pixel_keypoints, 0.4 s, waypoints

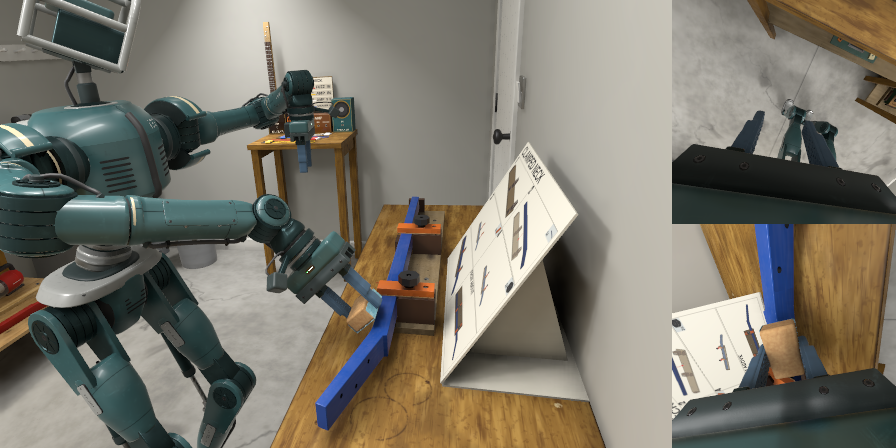R 44 134 731, 73 68 6, -64 64 42, 39. L -80 -157 1223, 6 93 35, -10 36 -93, 53. Base. Camera 1338, -7 -93 -35

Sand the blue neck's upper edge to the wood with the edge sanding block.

R481556509540626520531636497 L465343500 B500500500
